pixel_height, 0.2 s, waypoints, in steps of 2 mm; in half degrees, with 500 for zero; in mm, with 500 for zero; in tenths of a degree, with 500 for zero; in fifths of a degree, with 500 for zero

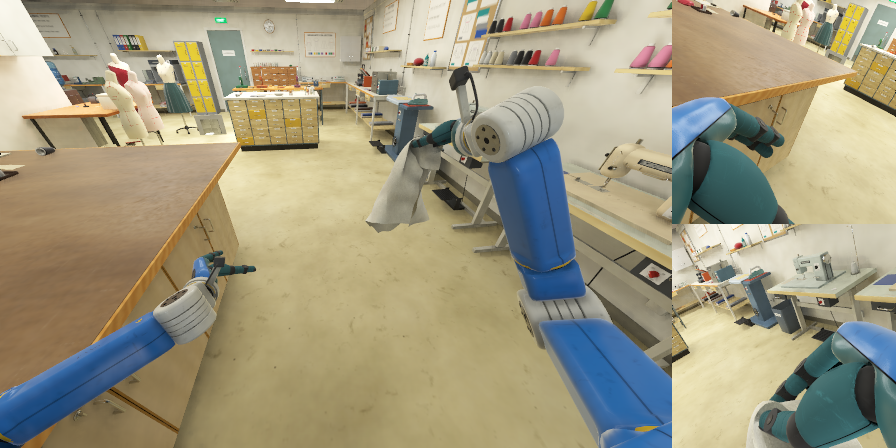R 186 151 508, -59 48 65, 74 0 67, 0, tips 17 41 124, 17 55 125, 6 45 63. L -271 434 421, 38 50 78, 90 0 -44, 96, tips 15 12 123, 21 -106 124, 4 -106 125. Base. Head 0 36. Camera 1403, 0 59 81, 100 0 0

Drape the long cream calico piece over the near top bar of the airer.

R419142626500500500500t500512496i502485494m500500500 L233261484500500500500 B526501501
